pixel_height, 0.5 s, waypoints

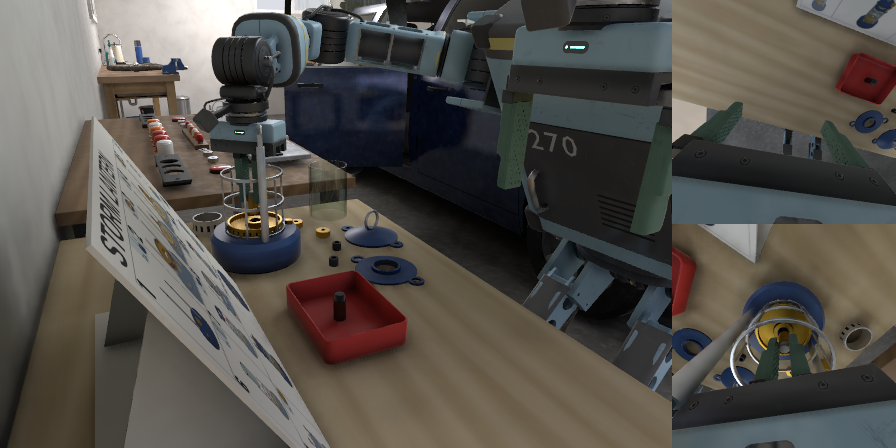R -139 238 745, 0 100 1, -94 0 34, 15. L 184 112 355, 0 100 0, -48 0 88, 110. Base. Camera 349, 0 36 93, 100 0 0

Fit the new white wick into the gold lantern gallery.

R252200101500500500485 L569190238
